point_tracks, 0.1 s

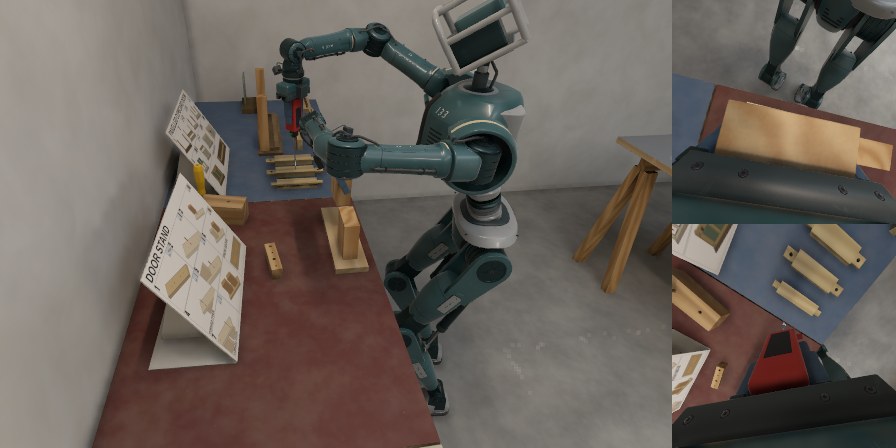R -136 -344 1384, -4 81 59, 57 -47 68, 42. L 20 -132 1317, 41 71 58, 18 55 -81, 100. Base. Camera 822, 3 -82 -58
0: (292.2, 79.7, 1.313)
1: (286.9, 119.8, 1.363)
2: (299.0, 114.1, 1.405)
10: (325.0, 148.7, 1.247)
11: (345.3, 189.7, 1.268)
12: (337.7, 171.4, 1.365)
base: (0.000, 0.000, 0.000)

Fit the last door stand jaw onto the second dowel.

0: (292.4, 79.1, 1.312)
1: (288.0, 118.8, 1.365)
2: (298.3, 114.0, 1.400)
10: (324.2, 158.5, 1.265)
11: (344.1, 197.8, 1.290)
12: (338.2, 179.8, 1.378)
